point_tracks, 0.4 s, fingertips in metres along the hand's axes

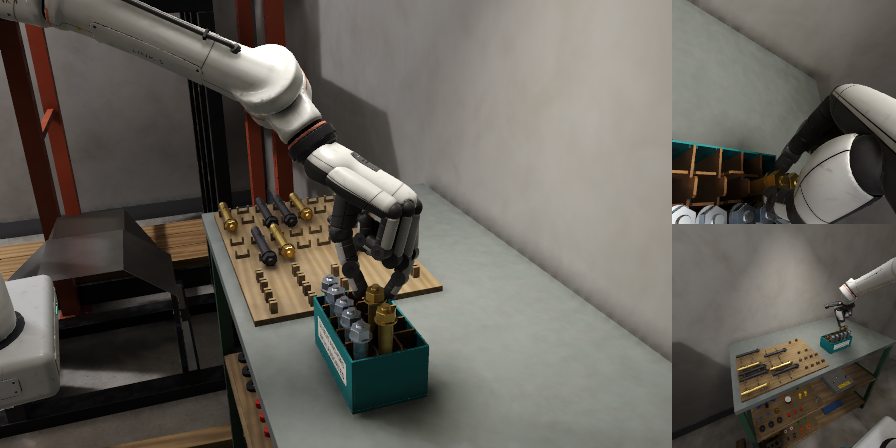R 54 81 820, 0 98 19, 98 4 -21, 8, tips 22 45 176, 22 85 178, 9 64 89, -14 61 80, -31 59 72. Base. Camera 553, -3 -92 -40
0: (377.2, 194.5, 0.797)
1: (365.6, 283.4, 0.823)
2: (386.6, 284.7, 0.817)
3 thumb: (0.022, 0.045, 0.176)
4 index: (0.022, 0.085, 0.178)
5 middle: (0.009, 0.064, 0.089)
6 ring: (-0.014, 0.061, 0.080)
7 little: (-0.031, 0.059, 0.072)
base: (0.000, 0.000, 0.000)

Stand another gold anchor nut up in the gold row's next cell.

0: (376.9, 202.7, 0.802)
1: (368.6, 291.0, 0.828)
2: (383.5, 291.9, 0.823)
3 thumb: (0.023, 0.052, 0.174)
4 index: (0.023, 0.079, 0.176)
6 ring: (-0.014, 0.060, 0.080)
7 little: (-0.030, 0.059, 0.073)
